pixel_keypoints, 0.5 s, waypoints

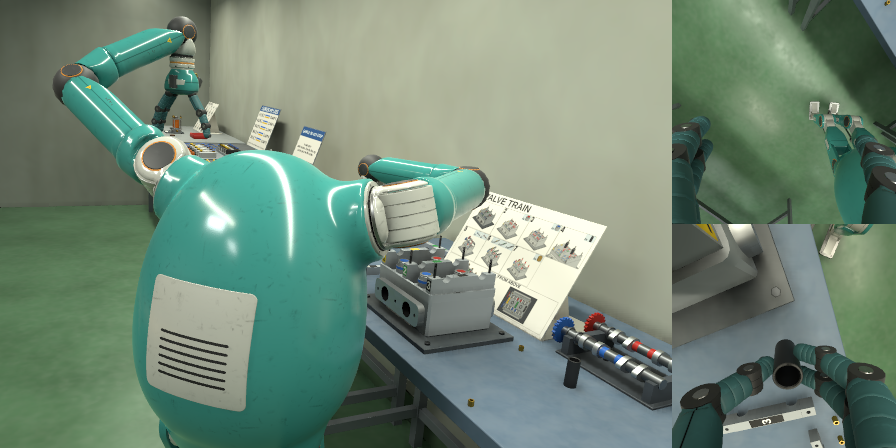R 74 86 1500, -7 97 25, -99 -5 -12, 15, tips 0 -16 145, 12 16 146, -12 16 146. L -390 -240 1439, -7 97 24, 93 15 -33, 126, tips 0 75 145, 12 -74 147, -12 -74 147. Base. Camera 1400, 7 -97 -24

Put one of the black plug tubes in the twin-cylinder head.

R571429443569501445561500443t500505498i500496499m500495498 L346285500 B500500500
